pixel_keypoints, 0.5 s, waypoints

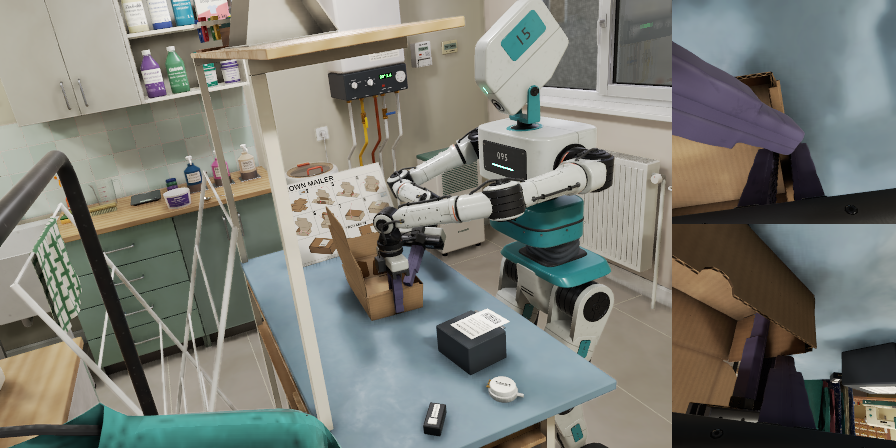R 201 157 1420, -32 84 -43, 86 7 -51, 0. L 173 229 1440, 15 92 36, 25 32 -92, 14. Base. Camera 773, -15 -92 -36

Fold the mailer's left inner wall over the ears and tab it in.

R581542507568599513574601513 L555564497561624500558618495
